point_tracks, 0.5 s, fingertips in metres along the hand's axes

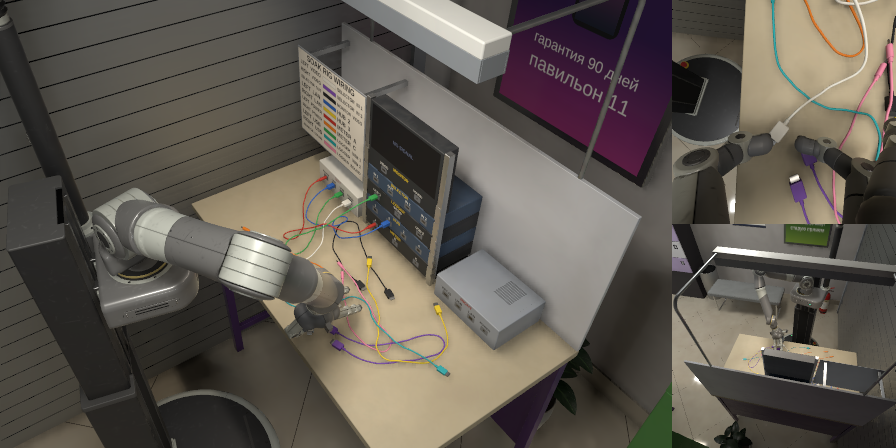R -62 266 1618, -11 41 90, 84 -45 31, 26, tips 0 -26 158, 30 124 157, 0 23 160, -30 125 157. Camera 1338, 0 -73 -69
0: (315.2, 309.4, 1.509)
1: (304.6, 326.4, 1.611)
2: (319.0, 317.9, 1.625)
3 thumb: (0.000, -0.026, 0.158)
4 index: (0.030, 0.124, 0.157)
5 middle: (0.000, 0.023, 0.160)
6 ring: (-0.030, 0.125, 0.157)

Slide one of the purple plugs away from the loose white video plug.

0: (340.4, 309.2, 1.509)
1: (326.3, 328.0, 1.606)
2: (337.2, 317.0, 1.625)
3 thumb: (0.000, -0.025, 0.158)
5 middle: (0.000, 0.022, 0.160)
6 ring: (-0.030, 0.124, 0.156)
